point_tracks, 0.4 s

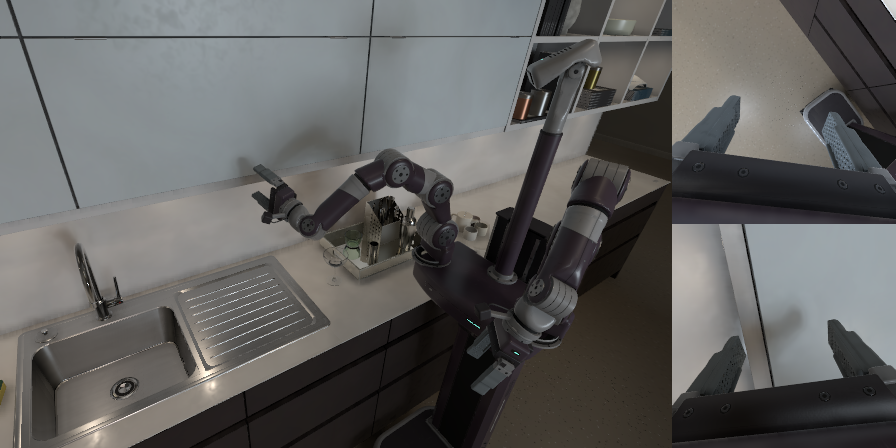R -227 -121 1117, -73 -59 34, 20 -67 -71, 94. L 302 307 810, -46 77 45, 23 -38 89, 94. Camera 1042, 5 -86 -51
0: (285.7, 205.2, 1.076)
1: (256.5, 195.8, 1.158)
2: (258.8, 166.8, 1.077)
10: (514.1, 331.0, 0.756)
11: (473.9, 349.0, 0.861)
12: (479.5, 387.9, 0.759)

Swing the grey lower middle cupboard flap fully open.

0: (276.7, 204.9, 1.076)
1: (256.4, 186.0, 1.166)
2: (261.9, 160.4, 1.078)
